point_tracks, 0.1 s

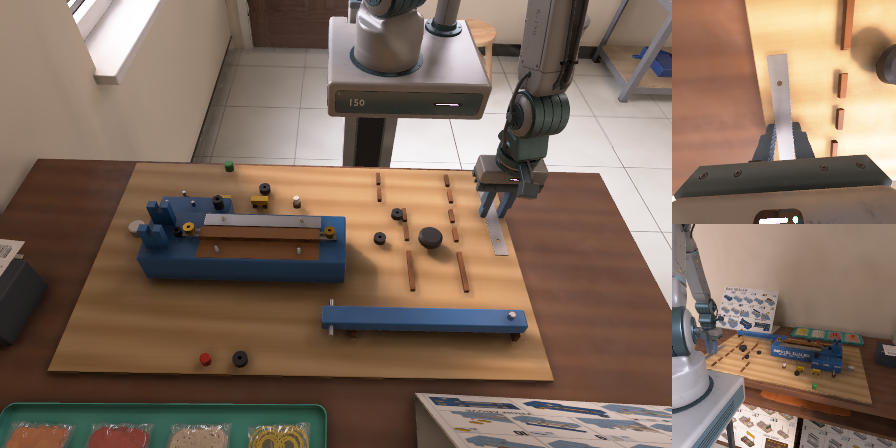R 298 -26 836, -3 63 77, -100 -3 -1, 23. Base. Camera 646, 3 -63 -77
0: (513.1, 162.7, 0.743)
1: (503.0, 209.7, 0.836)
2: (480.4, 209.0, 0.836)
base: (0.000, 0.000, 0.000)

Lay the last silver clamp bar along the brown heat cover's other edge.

0: (513.3, 162.5, 0.742)
1: (500.3, 209.4, 0.835)
2: (483.3, 208.9, 0.835)
